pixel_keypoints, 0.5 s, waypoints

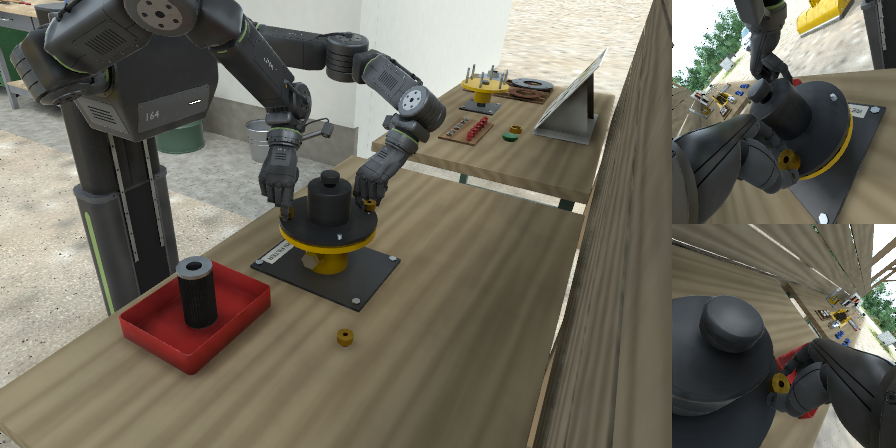R -92 -26 885, -4 86 51, -10 51 -86, 12, tips 13 23 104, 13 57 105, 6 38 53, -8 36 47, -18 35 43. L 66 -41 923, -5 86 50, 81 -26 53, 12, tips 11 -23 104, 13 -57 105, 5 -38 53, -9 -35 47, -18 -35 43. Base. Camera 572, 4 -86 -51

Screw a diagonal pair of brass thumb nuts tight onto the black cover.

R449387498443473494458482503t500497500i500503500m500500500r500500500l501499501 L536381500530459509533473493t500503500i500497500m500500500r500500500l500500500 B500500500
